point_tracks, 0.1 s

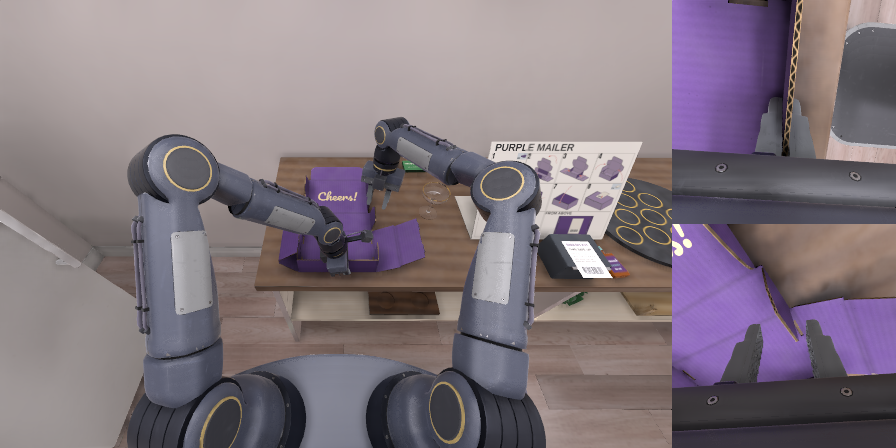R 126 -66 815, -6 72 70, 92 31 -24, 37. L 30 132 775, 26 58 77, 0 80 -60, 3. Base. Head 0 52. Camera 1511, 0 -61 -79
0: (383.4, 167.7, 0.732)
1: (367.2, 198.6, 0.822)
2: (385.1, 204.1, 0.808)
10: (334.6, 247.3, 0.683)
11: (345.3, 272.0, 0.769)
12: (345.1, 265.0, 0.782)
base: (0.000, 0.000, 0.000)
head: (0.000, 0.908)

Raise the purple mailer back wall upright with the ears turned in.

0: (381.4, 165.9, 0.737)
1: (366.7, 198.5, 0.823)
2: (384.0, 201.5, 0.816)
10: (334.8, 248.1, 0.687)
11: (345.3, 272.3, 0.773)
12: (345.2, 266.2, 0.785)
head: (-0.002, 0.908)
